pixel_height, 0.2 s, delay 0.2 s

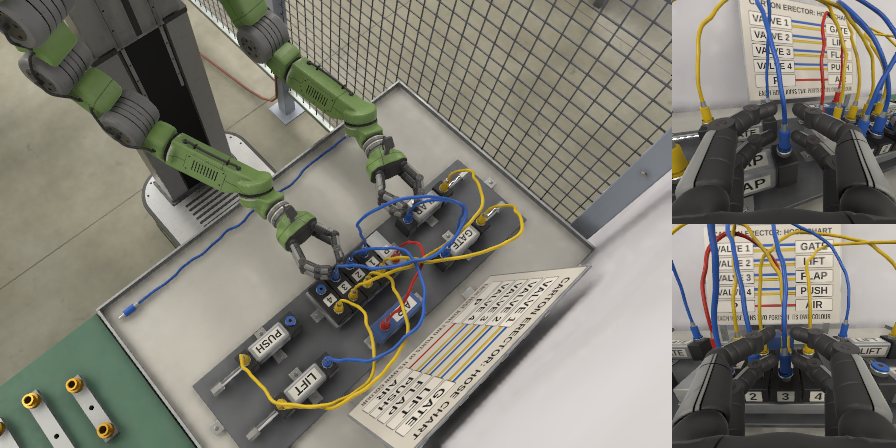R 8 1055 369, 68 -3 -73, -73 0 -68, 15, tips 18 -16 146, 18 15 146, -18 16 146, -18 -16 146. L 176 1054 510, 41 -1 -91, -91 0 -41, 16, tips 18 16 146, 18 -15 146, -18 -16 146, -18 16 146. Base. Camera 1159, 1 91 40, 100 -1 0

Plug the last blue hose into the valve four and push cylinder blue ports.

R319249119485476506505t500498501i500504500m500502500r500497501 L400187118505518495505t500502500i500497500m500498500r500503500 B500500500
